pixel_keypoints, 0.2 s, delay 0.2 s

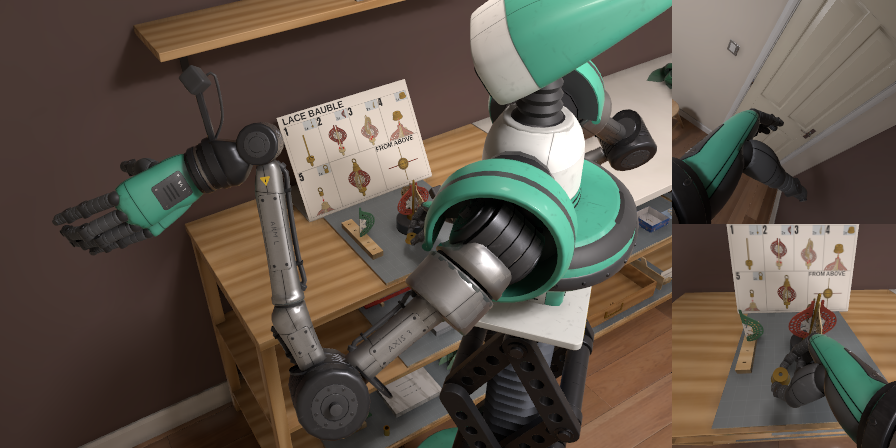R 194 29 1612, -52 73 44, -16 -59 79, 13, tips 16 28 124, 15 66 125, 6 45 65, -10 41 58, -21 41 53. L -300 -38 803, -81 2 58, 44 -64 63, 96, tips 15 12 123, 21 -106 124, 4 -106 125, -13 -107 122, -28 -104 102. Base. Camera 1875, -6 -80 -60

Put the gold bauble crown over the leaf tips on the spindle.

R615414493588473496586466490t501512497i502488497m500500498r499502498l500501499 L324446500
